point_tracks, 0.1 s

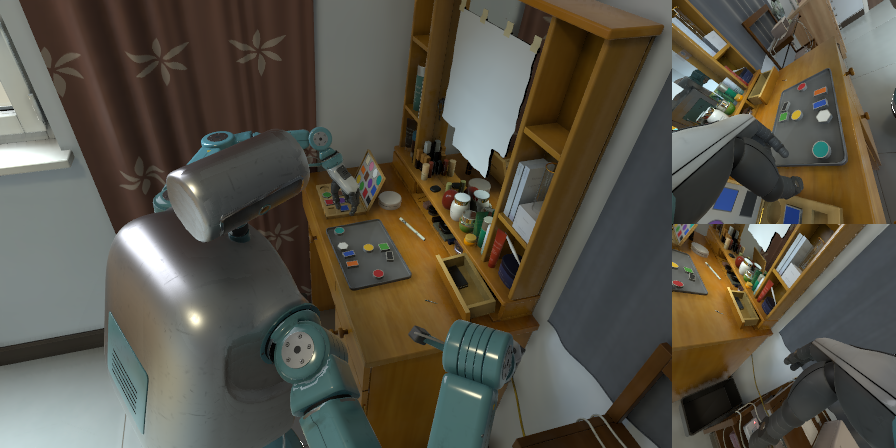R 239 254 716, 0 77 64, 76 -41 50, 96, tips 15 -12 123, 21 106 124, 4 106 125. L 27 -46 1335, 0 77 64, -79 -40 47, 20, tips 15 -22 124, 15 -71 125, 6 -44 72. Base. Camera 877, 0 -77 -64
0: (501.2, 335.4, 0.639)
1: (460.8, 403.0, 0.686)
2: (503.7, 360.5, 0.745)
3: (0.015, -0.012, 0.123)
4: (0.021, 0.106, 0.124)
5: (0.004, 0.106, 0.125)
10: (344.8, 174.4, 1.258)
11: (338.9, 205.3, 1.345)
12: (349.5, 210.4, 1.326)
13: (0.015, -0.022, 0.124)
14: (0.015, -0.071, 0.125)
15: (0.006, -0.044, 0.072)
base: (0.000, 0.000, 0.000)

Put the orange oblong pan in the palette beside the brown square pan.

0: (501.3, 335.5, 0.639)
1: (460.9, 403.1, 0.687)
2: (503.8, 360.6, 0.745)
10: (347.0, 183.5, 1.224)
11: (341.5, 214.3, 1.312)
12: (350.9, 220.8, 1.288)
13: (0.015, -0.023, 0.124)
15: (0.006, -0.044, 0.074)
